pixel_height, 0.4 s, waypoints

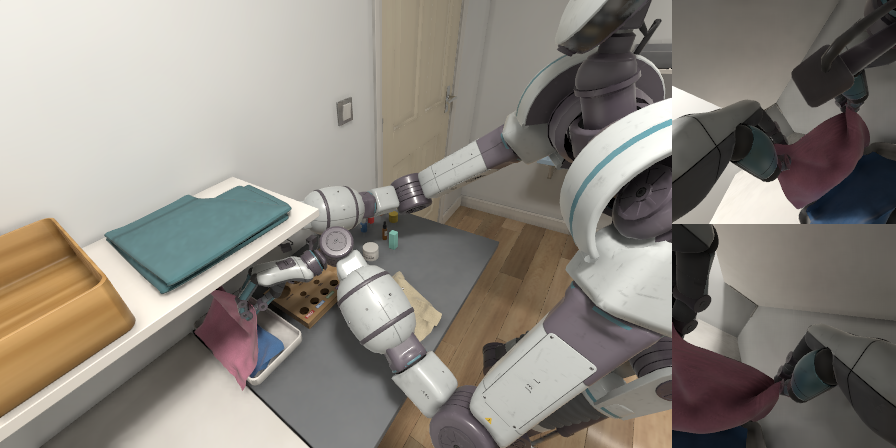R -393 569 606, -57 76 -32, -66 -65 -36, 0, tips 18 48 154, 31 59 154, 5 60 154. L -253 571 497, -56 77 -31, 67 64 38, 0, tips 22 -52 150, 29 -69 153, 6 -68 152. Base. Camera 755, -5 57 82, 100 9 0

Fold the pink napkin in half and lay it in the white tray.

R213279178503500496501t504519494i498489495m500495498 L255308176501500497500t501492497i500508497m500500501 B500500500
